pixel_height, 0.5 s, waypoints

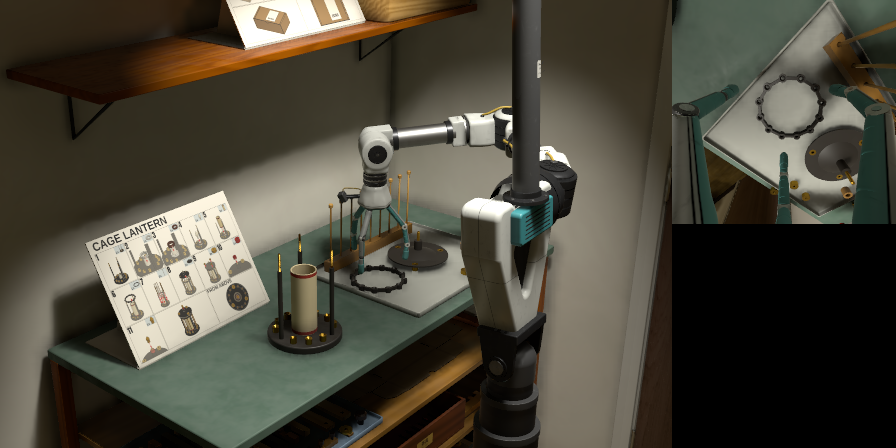R 95 1027 2242, 0 100 1, 41 -1 91, 150, tips 0 -81 200, 71 41 200, -70 40 200. Base. Camera 1108, 0 38 92, 100 0 0

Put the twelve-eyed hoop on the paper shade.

R378260061499501499501t500500500i500500500m500500500 B500500500
